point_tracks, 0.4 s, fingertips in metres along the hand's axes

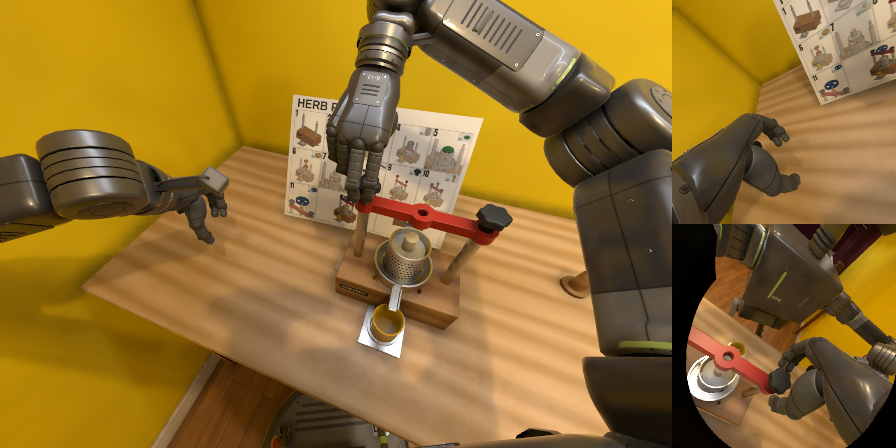R 47 -62 349, -1 65 76, -34 71 -61, 45, tips 15 17 124, 23 76 125, 6 77 125, -10 40 66, -21 39 59. L -235 0 453, -1 65 76, 8 76 -65, 52, tips 15 -13 125, 24 -80 126, 7 -80 125, -10 -40 66, -22 -40 60. Base. Head -5 45. Camera 488, 1 -65 -76
0: (378.4, 94.7, 0.258)
1: (371.9, 168.6, 0.369)
2: (360.4, 194.8, 0.329)
3 thumb: (0.015, 0.017, 0.124)
4 index: (0.023, 0.076, 0.125)
5 middle: (0.006, 0.077, 0.125)
6 ring: (-0.010, 0.040, 0.066)
7 little: (-0.021, 0.039, 0.059)
10: (182.9, 172.1, 0.362)
11: (207.8, 237.8, 0.430)
12: (217.4, 209.6, 0.476)
13 thumb: (0.015, -0.013, 0.125)
14 index: (0.024, -0.080, 0.126)
15 middle: (0.007, -0.080, 0.125)
16 ring: (-0.010, -0.040, 0.066)
17 little: (-0.022, -0.040, 0.060)
base: (0.000, 0.000, 0.000)
head: (-0.082, 0.792)

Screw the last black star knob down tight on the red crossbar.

0: (378.6, 94.3, 0.258)
1: (371.5, 169.8, 0.366)
2: (361.6, 192.2, 0.333)
3 thumb: (0.015, 0.022, 0.124)
4 index: (0.023, 0.072, 0.125)
5 middle: (0.006, 0.072, 0.125)
6 ring: (-0.010, 0.040, 0.065)
10: (183.3, 172.1, 0.362)
11: (208.2, 237.8, 0.430)
12: (217.7, 209.6, 0.476)
17 little: (-0.022, -0.040, 0.059)
head: (-0.084, 0.792)
